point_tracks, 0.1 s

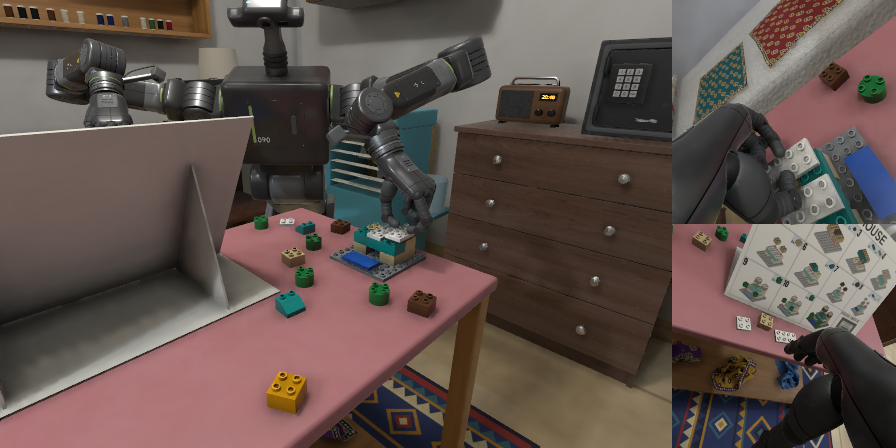R -428 -125 780, -1 93 36, 42 33 -85, 96, tips 15 -12 123, 21 106 124, 4 106 125, -13 107 122, -28 104 102. L 120 15 677, -1 93 36, -71 -26 66, 8, tips 17 -31 107, 18 -62 108, 6 -45 63, -10 -43 56, -22 -41 51. Base. Camera 317, 0 -93 -36
0: (113.7, 100.6, 0.737)
1: (126.9, 156.8, 0.829)
2: (124.1, 168.0, 0.731)
3: (0.015, -0.012, 0.123)
4: (0.021, 0.106, 0.124)
5: (0.004, 0.106, 0.125)
6: (-0.013, 0.107, 0.122)
7: (-0.028, 0.104, 0.102)
10: (407.8, 164.7, 0.634)
11: (396.4, 229.3, 0.686)
12: (409.3, 233.6, 0.668)
13: (0.017, -0.031, 0.107)
14: (0.018, -0.062, 0.108)
15: (0.006, -0.045, 0.063)
16: (-0.010, -0.043, 0.056)
17: (-0.022, -0.041, 0.051)
base: (0.000, 0.000, 0.000)

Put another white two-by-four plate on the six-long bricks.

0: (113.8, 100.6, 0.737)
1: (127.0, 156.9, 0.829)
2: (124.2, 168.1, 0.731)
10: (405.5, 165.3, 0.636)
11: (396.2, 230.1, 0.687)
12: (405.2, 233.3, 0.673)
13: (0.019, -0.041, 0.102)
14: (0.020, -0.051, 0.103)
17: (-0.021, -0.041, 0.052)
